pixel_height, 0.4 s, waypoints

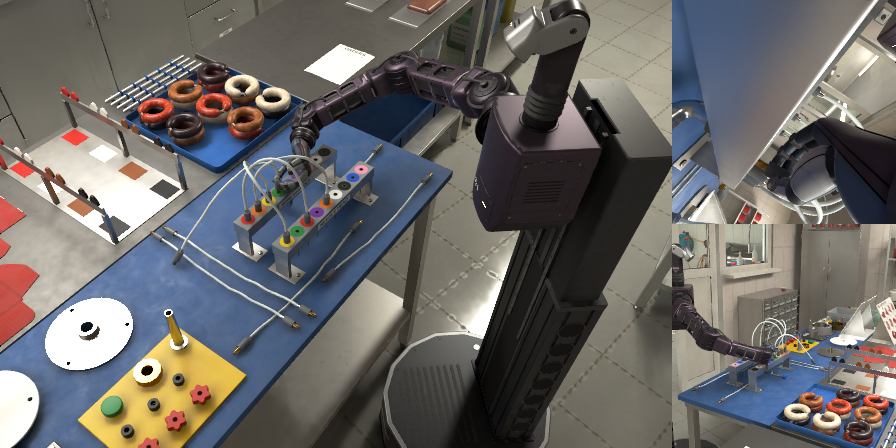R -131 946 1023, -74 21 -63, 65 -1 -76, 10, tips 13 29 104, 19 51 105, 5 51 105, -8 36 47, -18 35 43. Base. Camera 1077, 0 73 68, 100 0 0

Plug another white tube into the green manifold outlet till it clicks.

R279180132500500500490t502523490i498488495m500488494r500500500l500500500 B500500500
